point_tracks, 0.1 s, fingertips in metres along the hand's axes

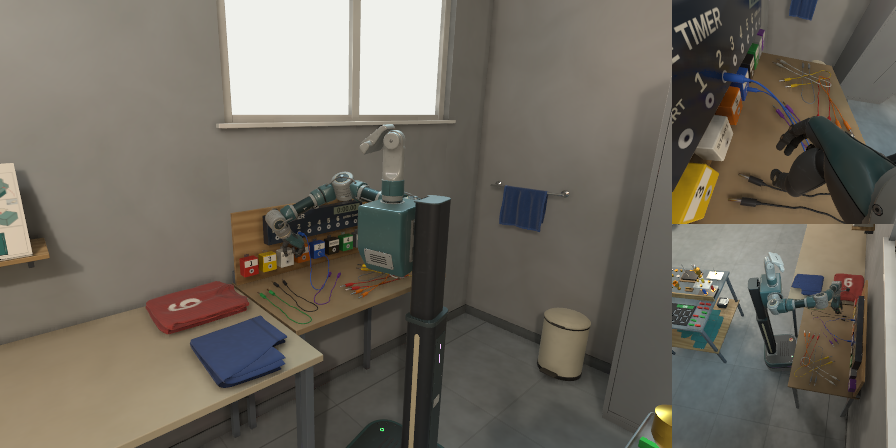R -198 134 1784, -24 80 55, 92 1 38, 28, tips 15 25 124, 24 68 125, 6 68 125, -10 41 66, -22 39 60. Base. Camera 1556, 0 -96 -26
0: (295.4, 231.9, 1.717)
1: (285.2, 253.1, 1.775)
2: (295.6, 252.9, 1.793)
3 thumb: (0.015, 0.025, 0.124)
4 index: (0.024, 0.068, 0.125)
5 middle: (0.006, 0.068, 0.125)
6 ring: (-0.010, 0.041, 0.066)
7 little: (-0.022, 0.039, 0.060)
base: (0.000, 0.000, 0.000)

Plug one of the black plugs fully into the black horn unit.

0: (292.1, 242.6, 1.726)
1: (282.4, 263.6, 1.783)
2: (292.8, 263.1, 1.802)
7 little: (-0.021, 0.039, 0.060)
